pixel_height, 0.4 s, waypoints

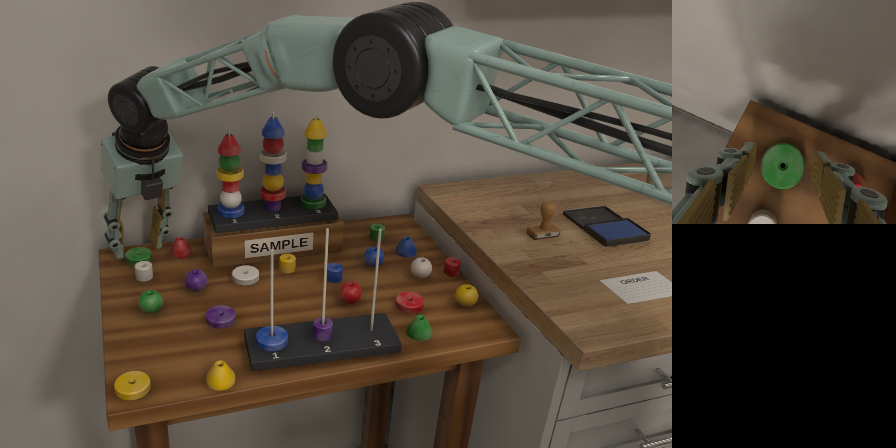R -356 672 1149, -19 94 28, 83 0 56, 64. Base. Camera 720, 2 47 88, 100 -5 0

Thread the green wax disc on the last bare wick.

R137246031500500500482
